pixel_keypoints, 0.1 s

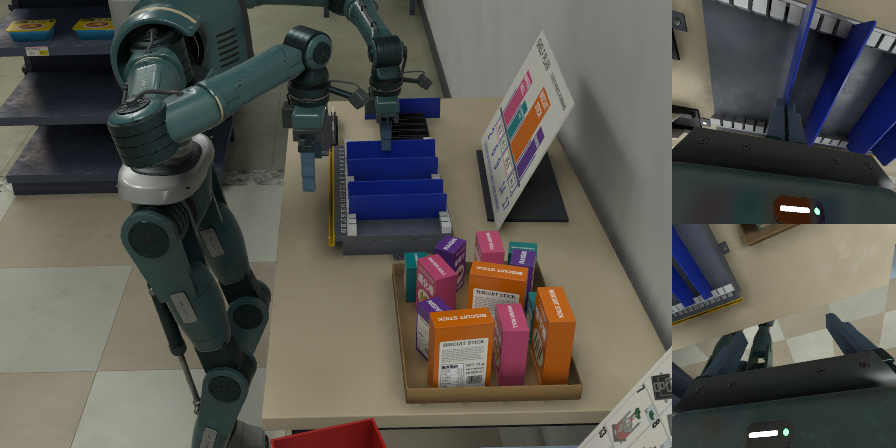R -39 -96 1502, 3 86 51, -8 51 -86, 110. L 109 -173 1933, 3 86 51, 1 51 -86, 2. Base. Camera 1797, -3 -86 -51

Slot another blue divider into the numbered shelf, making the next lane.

L549309502549387504549383501 B500500500
